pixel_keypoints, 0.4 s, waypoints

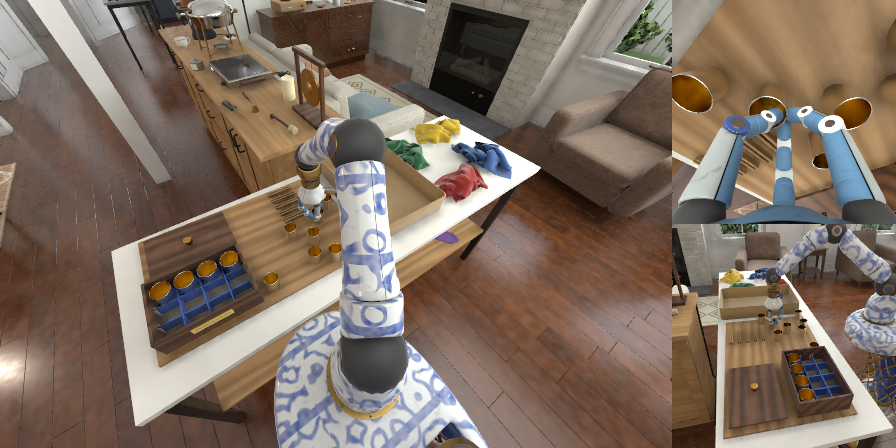R -79 -33 925, 0 63 77, -58 63 -52, 5, tips 0 -10 147, 10 6 147, -9 6 148. Base. Camera 756, 0 -64 -77

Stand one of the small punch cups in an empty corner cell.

R475446496480479499474488493t500521487i479487483m523486482 B500500500
